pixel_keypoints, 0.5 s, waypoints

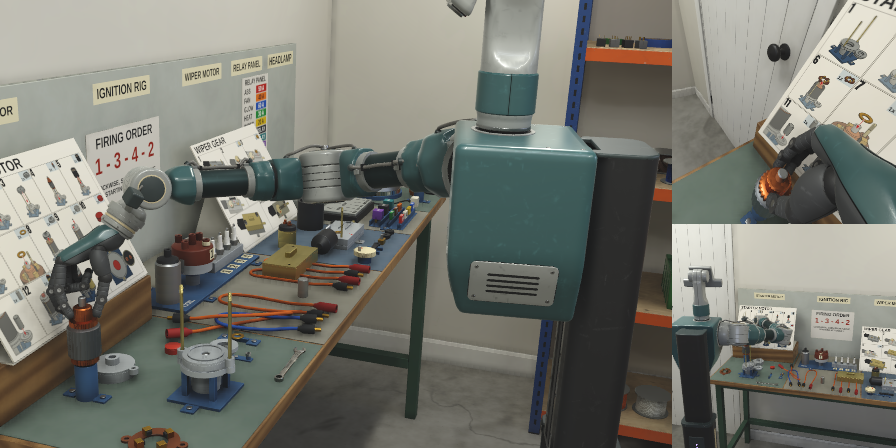R -404 135 1267, 3 100 -6, -98 2 -21, 26, tips 15 25 125, 24 64 126, 6 67 126, -10 40 66, -22 39 59. Base. Camera 656, 4 -96 -28

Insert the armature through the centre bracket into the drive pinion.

R246513500256625498238626502t504537486i497483493m499482492r500500494l502500496 B500500500
